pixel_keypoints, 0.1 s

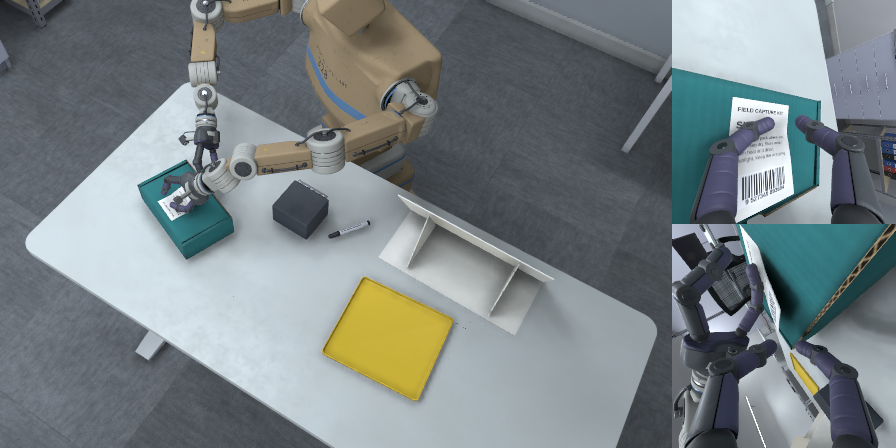R -356 -122 1810, 4 99 -15, 39 12 91, 21, tips 0 -16 146, 0 21 148. L -452 -69 1780, -73 22 64, -49 -83 -28, 23, tips 0 21 146, 0 -19 146. Base. Camera 1602, 5 -52 -85

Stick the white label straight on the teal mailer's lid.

R375355501372416504379420499t500500500i500495499 L361448506327445503345483510t500500500i500459502 B500500500
